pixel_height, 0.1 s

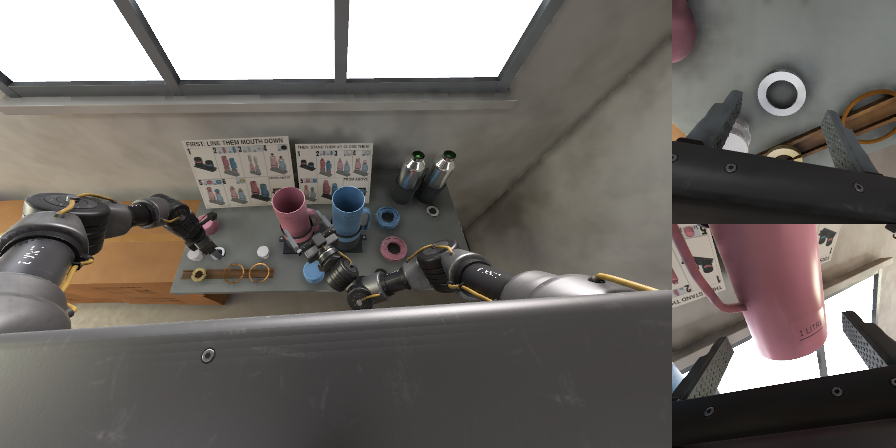R -105 631 359, -59 0 81, -81 0 -59, 110. L -485 820 350, 0 100 0, 74 0 -67, 80. Base. Camera 873, 0 87 49, 100 0 0

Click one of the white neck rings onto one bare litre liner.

R302223243500500500500 L212248052501500500500 B500500500
